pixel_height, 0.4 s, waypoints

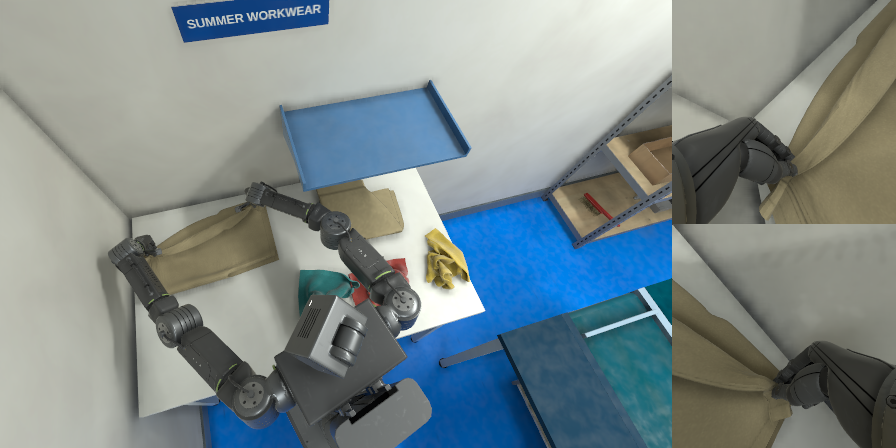R -253 1174 696, 3 100 -6, -45 7 89, 0, tips 13 35 105, 18 47 107, 3 47 106, -11 39 102, -23 40 92. L -582 1176 487, 3 99 -10, 29 -10 -95, 0, tips 14 -33 105, 18 -46 106, 5 -44 106, -11 -39 103, -24 -40 92. Base. Camera 1214, 5 88 47, 100 -6 0

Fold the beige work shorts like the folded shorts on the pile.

R253203040500500500556t499466499i500529498m500524499r500533500l500533500 L153252039500500500555t498531499i499470498m498475499r500468499l501468500 B500500500
